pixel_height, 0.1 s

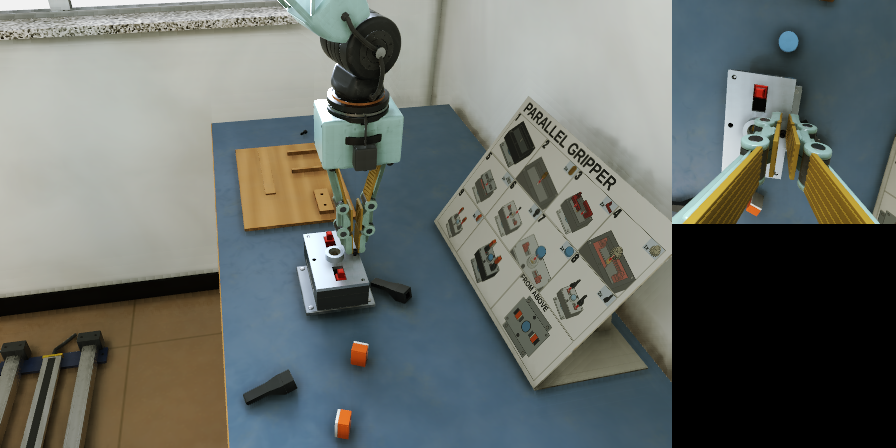R 36 611 770, 0 100 0, 98 0 20, 8. Camera 710, 1 60 80, 100 -1 0

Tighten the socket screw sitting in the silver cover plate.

R355237099500527500492
